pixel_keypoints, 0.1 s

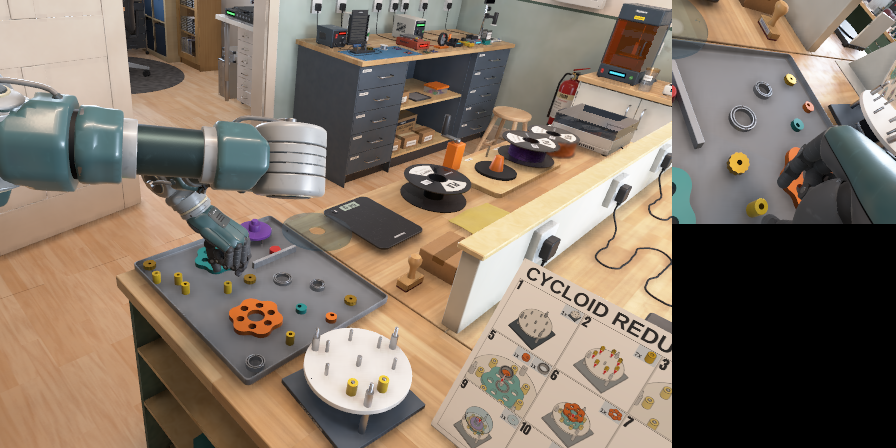R -212 87 979, -12 86 50, 98 18 -8, 15, tips 15 25 125, 15 68 125, 6 43 74, -10 40 66, -21 39 59. Base. Camera 659, 12 -85 -51

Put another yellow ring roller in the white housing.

R392500510382574510402579509t500500500i499500500m500500500l500500500 B500500500
